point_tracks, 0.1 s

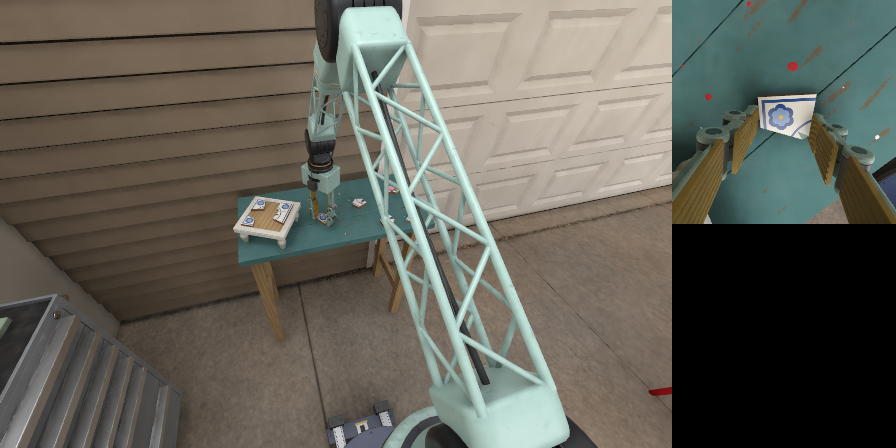R -55 -31 1145, 0 72 69, 81 40 -42, 60. Camera 800, 0 -72 -69
0: (320.7, 192.3, 1.062)
1: (314.1, 211.7, 1.162)
2: (329.5, 219.3, 1.128)

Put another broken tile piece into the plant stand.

0: (320.7, 191.2, 1.058)
1: (314.9, 211.1, 1.156)
2: (328.6, 217.9, 1.126)
